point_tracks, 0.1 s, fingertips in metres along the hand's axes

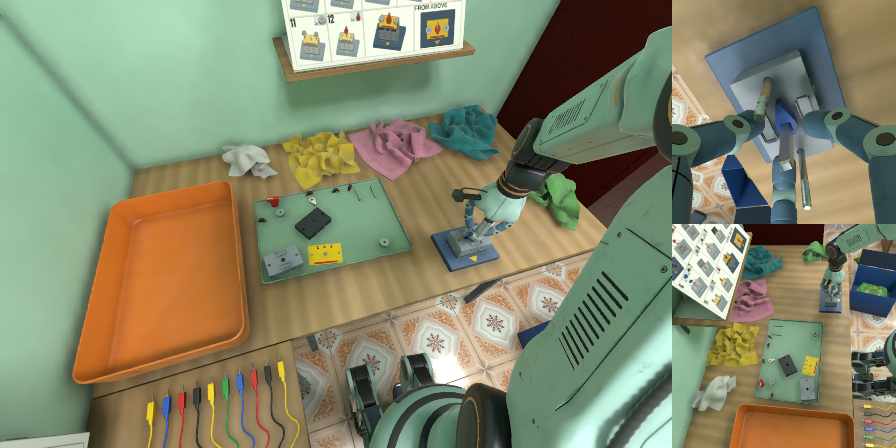R 342 15 644, -1 57 82, 60 -65 46, 31, tips 0 -24 147, 20 12 147, -20 12 147. Base. Camera 633, 0 -56 -83
0: (502.5, 197.0, 0.546)
1: (472.7, 236.5, 0.633)
2: (480.1, 222.5, 0.656)
3 thumb: (0.000, -0.024, 0.147)
4 index: (0.020, 0.012, 0.147)
5 middle: (-0.020, 0.012, 0.147)
base: (0.000, 0.000, 0.000)

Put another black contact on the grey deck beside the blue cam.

0: (507.0, 182.6, 0.518)
1: (474.8, 225.8, 0.605)
2: (483.1, 212.0, 0.628)
3 thumb: (0.000, -0.023, 0.147)
4 index: (0.021, 0.012, 0.147)
